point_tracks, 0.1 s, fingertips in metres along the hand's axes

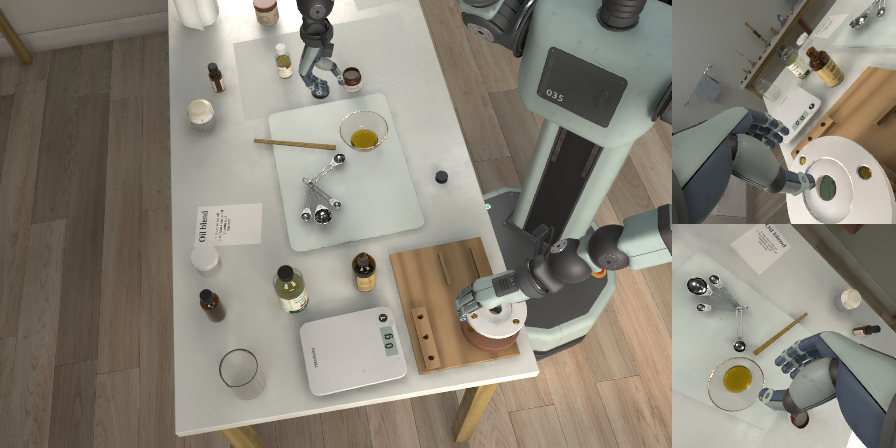R -9 -292 1329, 61 48 63, -79 29 54, 32, tips 13 17 104, 18 61 106, 3 61 105, -10 62 102. L 259 144 1138, -8 51 86, 99 -7 14, 55, tips 12 -6 105, 18 -74 106, 3 -73 106, -10 -74 103. Base. Camera 1196, -7 -51 -86
0: (293.6, 47.1, 1.253)
1: (340.4, 79.4, 1.315)
2: (321.1, 89.5, 1.343)
3 thumb: (0.013, 0.017, 0.104)
4 index: (0.018, 0.061, 0.106)
5 middle: (0.003, 0.061, 0.105)
6 ring: (-0.010, 0.062, 0.102)
10: (498.9, 273.3, 1.035)
11: (498.4, 300.9, 1.143)
12: (458.6, 304.7, 1.133)
13 thumb: (0.012, -0.006, 0.105)
14 index: (0.018, -0.074, 0.106)
15 middle: (0.003, -0.073, 0.106)
16 ring: (-0.010, -0.074, 0.103)
base: (0.000, 0.000, 0.000)

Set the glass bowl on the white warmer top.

0: (294.6, 59.9, 1.284)
1: (340.4, 90.7, 1.346)
2: (321.4, 100.5, 1.374)
3 thumb: (0.013, 0.016, 0.104)
10: (504.0, 274.4, 1.004)
11: (506.1, 298.5, 1.117)
12: (456.2, 305.3, 1.101)
13 thumb: (0.012, 0.004, 0.105)
14 index: (0.018, -0.083, 0.106)
15 middle: (0.003, -0.083, 0.106)
16 ring: (-0.010, -0.083, 0.103)
